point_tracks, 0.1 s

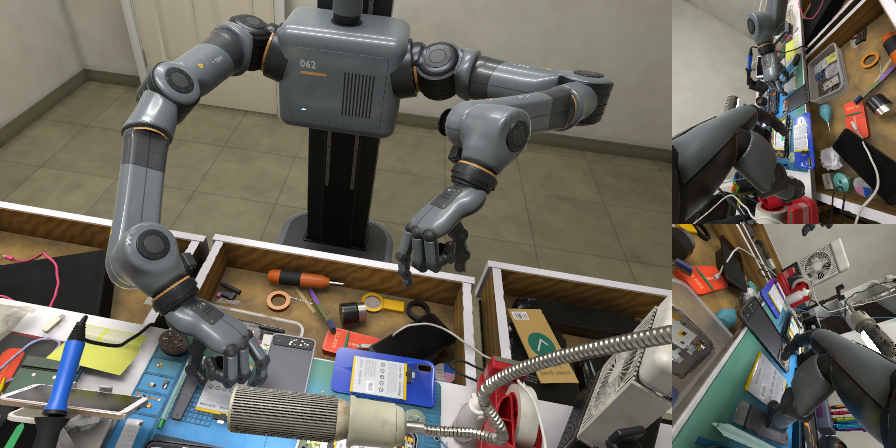R -158 231 663, -1 97 26, 96 8 -26, 42, tips 17 6 118, 27 86 120, 6 44 75, -13 41 66. L 150 72 687, 13 93 34, 91 -25 34, 47, tips 17 -3 123, 27 -90 124, 6 -44 75, -13 -40 67. Camera 767, 6 -73 -68
0: (221.6, 306.3, 0.632)
1: (207.2, 378.5, 0.671)
2: (245.8, 385.9, 0.655)
3: (0.017, 0.006, 0.118)
4: (0.027, 0.086, 0.120)
5: (0.006, 0.044, 0.075)
6: (-0.013, 0.041, 0.066)
10: (430.2, 195.1, 0.646)
11: (453.0, 264.9, 0.698)
12: (415.7, 277.5, 0.676)
13: (0.017, -0.003, 0.123)
14: (0.027, -0.090, 0.124)
15: (0.006, -0.044, 0.075)
16: (-0.013, -0.040, 0.067)

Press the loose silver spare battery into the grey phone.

0: (221.8, 307.4, 0.633)
1: (207.4, 379.4, 0.673)
2: (246.0, 386.7, 0.656)
10: (430.2, 195.2, 0.646)
11: (453.0, 264.9, 0.698)
12: (415.6, 277.6, 0.676)
14: (0.028, -0.089, 0.125)
